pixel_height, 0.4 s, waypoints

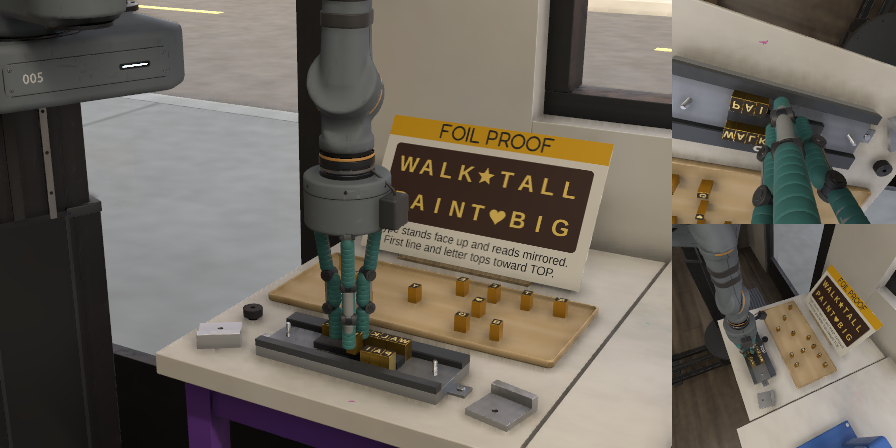R 12 533 1112, 1 100 0, -88 1 -48, 20. Camera 587, 0 34 94, 100 1 0

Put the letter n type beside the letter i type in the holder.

R349331053500500500495
